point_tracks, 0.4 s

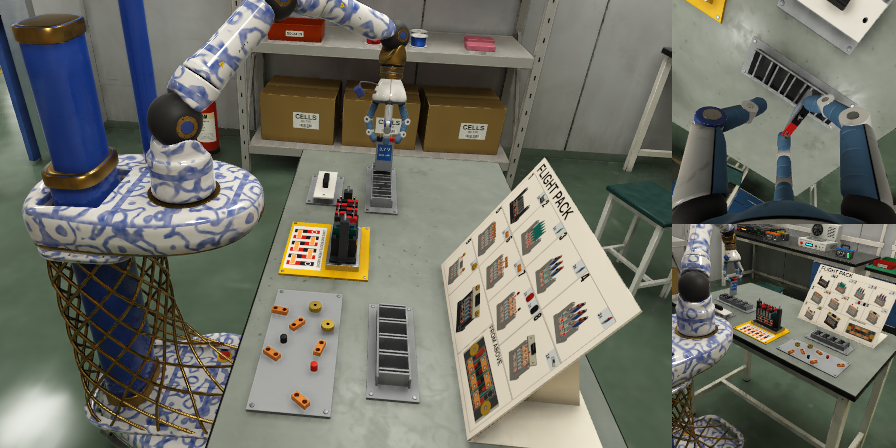R 130 -225 1341, -6 95 29, 7 -29 96, 50, tips 0 -31 146, 29 17 148, -30 17 148. Base. Camera 658, 4 -85 -53
0: (389.0, 89.6, 1.306)
1: (385.1, 138.6, 1.307)
2: (384.6, 135.2, 1.374)
3: (0.000, -0.031, 0.146)
4: (0.029, 0.017, 0.148)
5: (-0.030, 0.017, 0.148)
base: (0.000, 0.000, 0.000)

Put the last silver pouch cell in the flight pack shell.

0: (388.9, 89.5, 1.301)
1: (384.2, 138.2, 1.310)
2: (384.5, 135.7, 1.362)
4: (0.021, 0.014, 0.145)
5: (-0.022, 0.015, 0.145)
